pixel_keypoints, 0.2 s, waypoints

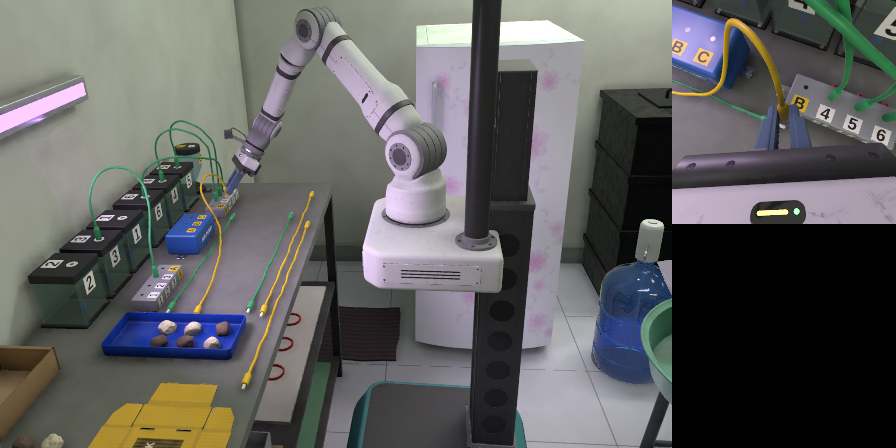R -320 -104 1815, -53 83 15, -34 -37 86, 11. Base. Camera 1518, -5 -91 -41

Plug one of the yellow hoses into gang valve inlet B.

R406404501380447508380443503 B500500500
